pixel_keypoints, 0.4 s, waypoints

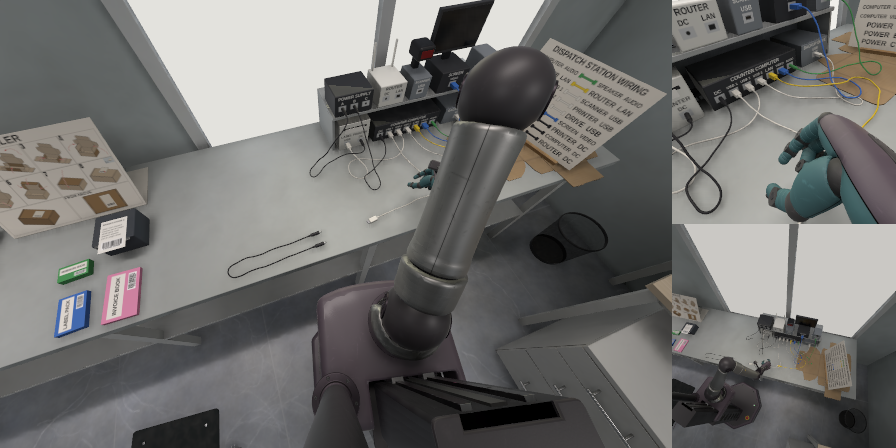R 267 -149 831, -53 0 85, 61 -70 38, 14, tips 15 26 124, 15 67 125, 7 43 74, -10 40 66, -21 39 59. Base. Head -6 61. Camera 750, 0 -49 -87

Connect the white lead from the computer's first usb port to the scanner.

R598425507565456477565440488t500500500i500500500m500500499l500500500 B500500500 E502500
